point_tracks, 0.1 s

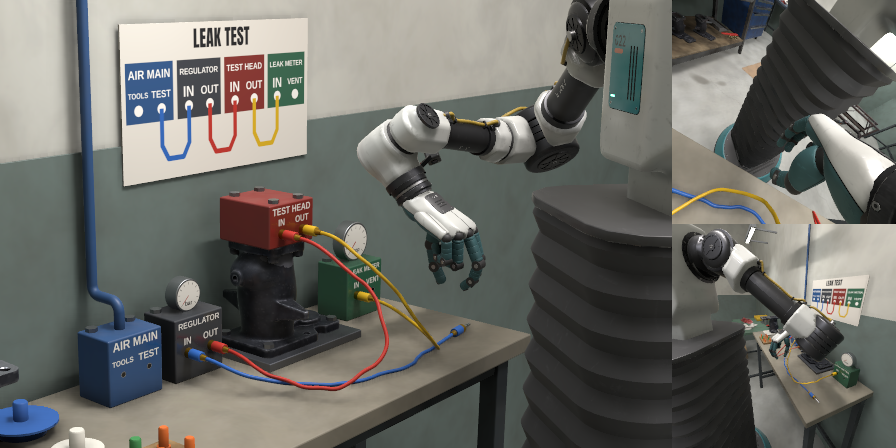R 182 83 1691, 6 96 26, 80 11 -59, 32, tips 15 23 124, 24 71 125, 6 71 125, -10 40 66, -21 39 60. Base. Camera 1411, 1 -97 -22
0: (450.4, 201.3, 1.659)
1: (438.7, 274.5, 1.707)
2: (468.0, 279.3, 1.675)
3: (0.015, 0.023, 0.124)
4: (0.024, 0.071, 0.125)
5: (0.006, 0.071, 0.125)
6: (-0.010, 0.040, 0.066)
7: (-0.021, 0.039, 0.060)
base: (0.000, 0.000, 0.000)

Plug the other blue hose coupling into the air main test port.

0: (450.1, 201.3, 1.659)
1: (438.4, 274.5, 1.706)
2: (467.8, 279.3, 1.675)
4: (0.023, 0.071, 0.125)
base: (-0.017, -0.016, -0.008)
